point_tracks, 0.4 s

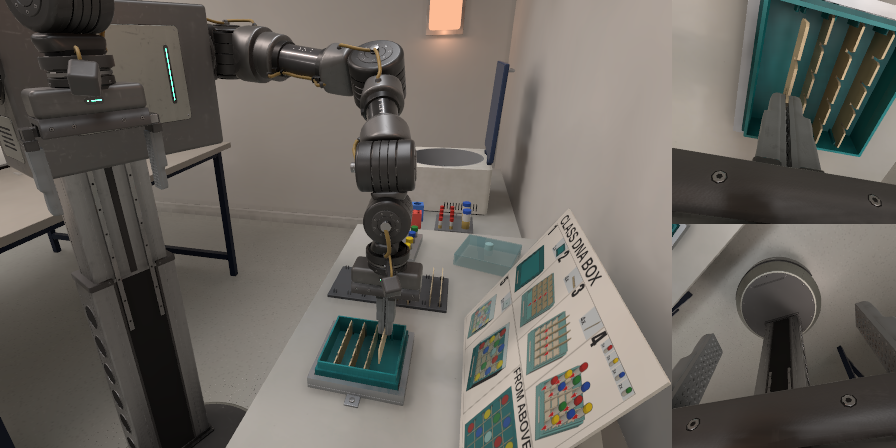R -273 -41 493, 3 92 40, -70 30 -64, 110. L 87 177 708, 3 92 40, -96 -9 26, 1. Base. Camera 1391, -3 -92 -39
0: (83.2, 85.3, 0.445)
1: (162.7, 177.1, 0.535)
2: (48.3, 203.8, 0.451)
10: (386.3, 264.4, 0.660)
11: (378.7, 323.9, 0.711)
12: (390.6, 325.7, 0.705)
base: (0.000, 0.000, 0.000)

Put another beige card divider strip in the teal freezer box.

0: (84.3, 84.6, 0.446)
1: (163.3, 176.4, 0.536)
2: (49.4, 202.8, 0.452)
10: (386.4, 265.9, 0.656)
11: (379.2, 326.0, 0.706)
12: (390.7, 327.7, 0.700)
